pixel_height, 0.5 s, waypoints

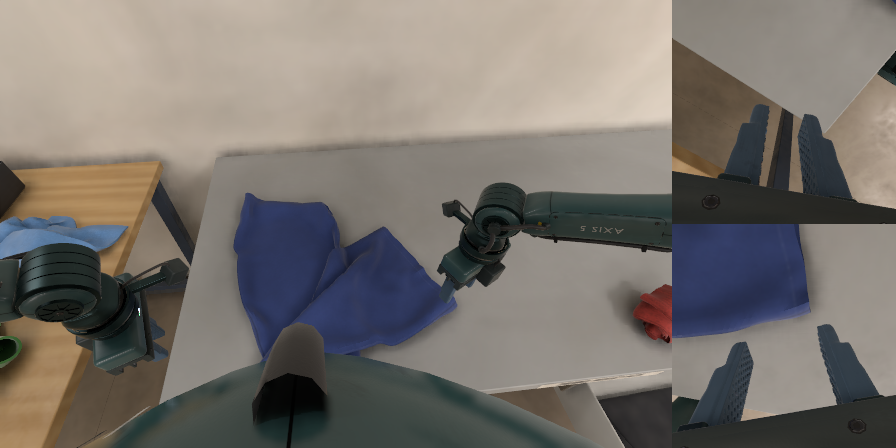R 227 532 309, 0 100 0, 84 1 55, 50. L -271 484 186, 0 100 9, 43 8 -90, 24. Base. Head -6 49. Camera 801, 0 75 66, 100 0 0

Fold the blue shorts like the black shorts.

R439303191500506500500 L156343316 B500500500
